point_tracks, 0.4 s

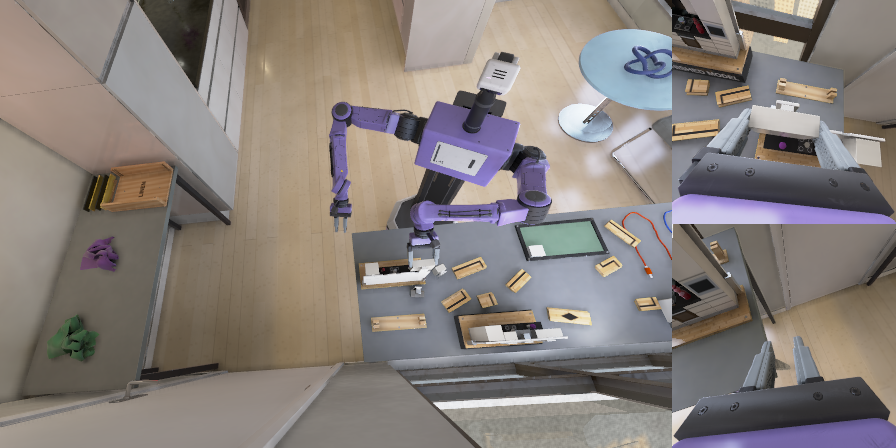R 23 24 1304, 0 90 44, -99 -6 13, 28. L 334 145 1072, 12 88 45, -99 10 6, 84. Base. Camera 1347, -9 -38 -92
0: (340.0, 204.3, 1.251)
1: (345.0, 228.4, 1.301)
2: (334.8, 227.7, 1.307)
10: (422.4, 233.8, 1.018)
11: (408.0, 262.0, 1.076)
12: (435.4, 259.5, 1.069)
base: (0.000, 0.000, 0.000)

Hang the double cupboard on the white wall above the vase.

0: (340.2, 204.3, 1.251)
1: (345.2, 228.4, 1.300)
2: (335.0, 227.8, 1.307)
10: (418.3, 234.2, 1.034)
11: (405.4, 261.9, 1.091)
12: (429.8, 259.8, 1.085)
